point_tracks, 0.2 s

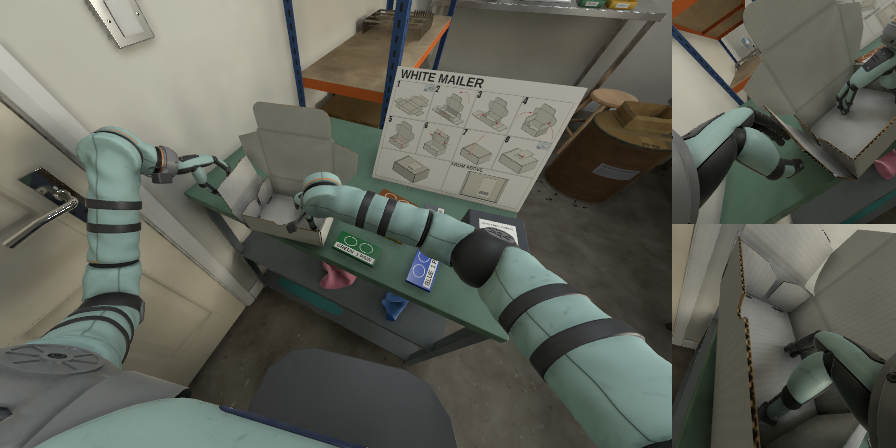R -83 -18 622, 1 57 82, -51 -70 49, 81, tips 14 -11 102, 18 89 104, 3 91 105. L -279 -94 559, 32 59 74, -43 79 -44, 31, tips 13 -19 104, 17 -63 105, 4 -63 105. Base. Camera 502, -3 -59 -81
0: (298.8, 186.3, 0.523)
1: (313.5, 229.7, 0.597)
2: (297.4, 204.6, 0.647)
3: (0.014, -0.011, 0.102)
4: (0.018, 0.089, 0.104)
5: (0.003, 0.091, 0.105)
10: (184.1, 144.4, 0.470)
11: (216.7, 192.6, 0.548)
12: (229.9, 178.1, 0.571)
13: (0.013, -0.019, 0.104)
14: (0.017, -0.063, 0.105)
15: (0.004, -0.063, 0.105)
base: (0.000, 0.000, 0.000)

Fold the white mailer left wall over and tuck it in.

0: (299.6, 189.8, 0.532)
1: (313.4, 231.1, 0.608)
2: (298.5, 207.9, 0.653)
3: (0.015, -0.005, 0.104)
4: (0.018, 0.090, 0.104)
5: (0.005, 0.083, 0.107)
10: (190.5, 146.4, 0.463)
11: (221.1, 192.8, 0.551)
12: (236.5, 177.5, 0.567)
13: (0.013, -0.016, 0.104)
14: (0.017, -0.062, 0.105)
